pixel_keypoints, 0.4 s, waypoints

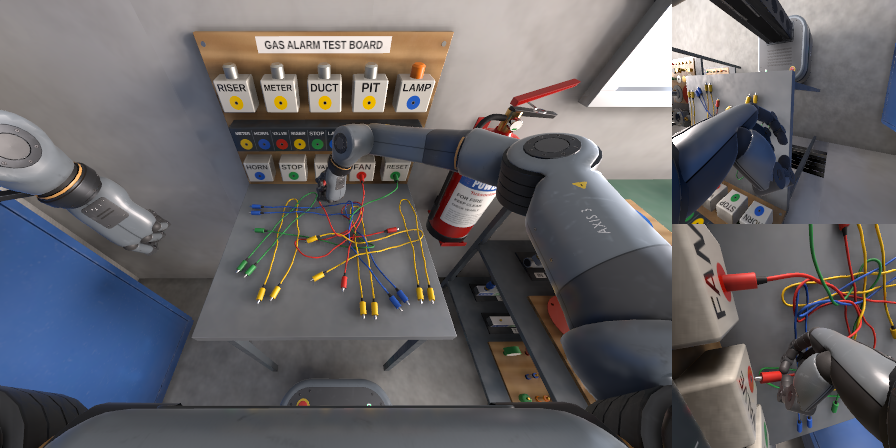R -50 -111 701, -65 -6 76, 27 92 30, 0, tips 15 39 107, 24 53 109, 6 43 70, -13 41 62. L -372 5 438, -31 0 95, -63 -75 -20, 6, tips 17 -30 107, 25 -62 109, 6 -44 75, -13 -40 67. Base. Head 0 50. Camera 1282, 0 -65 -76

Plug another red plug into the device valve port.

R510439503483436501486450505t503505498i500496497m500500500r500500499 Lt501501500i500500500m500500499r500500499 B500500500
